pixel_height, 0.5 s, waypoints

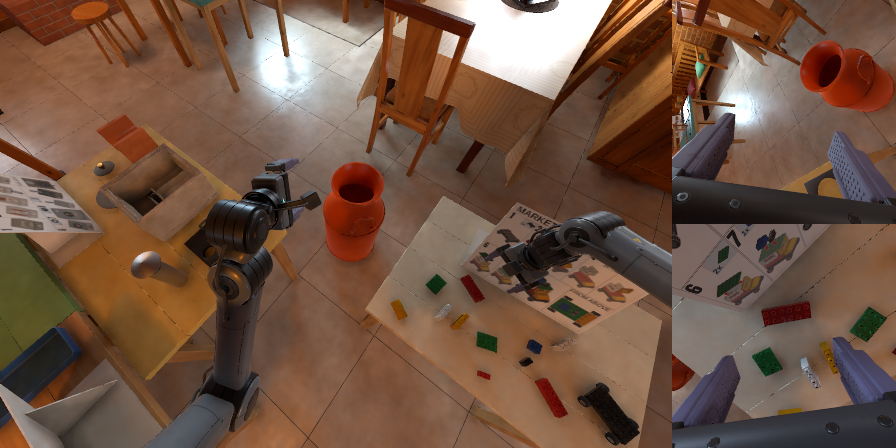R 492 736 200, 0 100 0, 39 0 -92, 94. L -91 453 314, 23 61 76, 5 77 -64, 94. Base. Camera 935, 0 90 44, 100 0 0

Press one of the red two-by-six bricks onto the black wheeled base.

R481281088 L293185482500500500500 B500500500
